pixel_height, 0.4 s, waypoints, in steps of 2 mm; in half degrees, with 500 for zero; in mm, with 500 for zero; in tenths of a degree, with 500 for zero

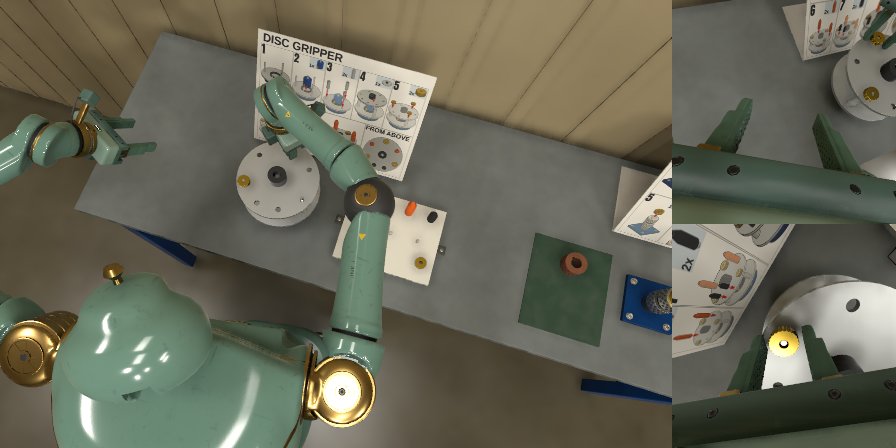R -107 1015 486, 1 100 -1, 51 -1 -86, 38. L -414 899 457, 47 76 45, 69 0 -73, 66. Base. Camera 2007, 1 96 28, 100 -1 0

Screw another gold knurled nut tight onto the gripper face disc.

R287146496499400501500 L138134554 B500500500
